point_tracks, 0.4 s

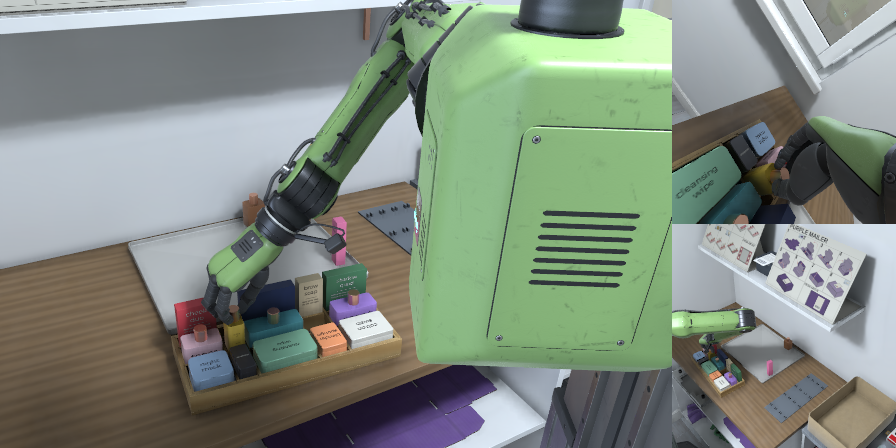R -154 129 925, -23 72 65, -76 29 -58, 11, tips 15 33 124, 23 60 125, 6 59 125, -10 43 56. Base. Camera 662, 2 -88 -48
0: (243.1, 254.1, 0.846)
1: (241.5, 305.1, 0.934)
2: (223.7, 312.8, 0.916)
3: (0.015, 0.033, 0.124)
4: (0.023, 0.060, 0.125)
5: (0.006, 0.059, 0.125)
6: (-0.010, 0.043, 0.056)
base: (0.000, 0.000, 0.000)

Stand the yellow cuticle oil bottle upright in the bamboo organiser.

0: (243.9, 261.2, 0.852)
1: (239.1, 312.6, 0.936)
2: (227.8, 317.6, 0.924)
3: (0.016, 0.047, 0.120)
4: (0.022, 0.053, 0.123)
5: (0.006, 0.052, 0.122)
6: (-0.010, 0.042, 0.056)
